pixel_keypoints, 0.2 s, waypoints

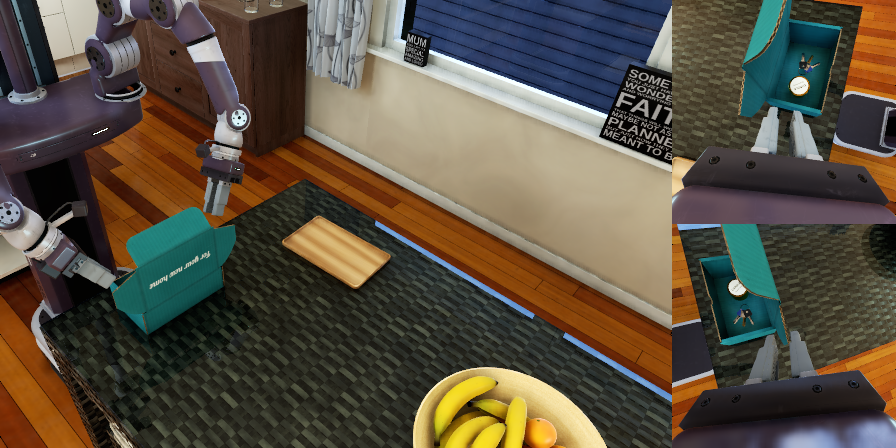R -458 105 1059, 51 53 67, 63 30 -72, 20. L -292 -35 1283, -23 97 10, -80 -25 54, 20. Base. Camera 989, 6 -77 -64

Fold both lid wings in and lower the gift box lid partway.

R216531501266572501272583501 L398399483384473482396477482 B500500500
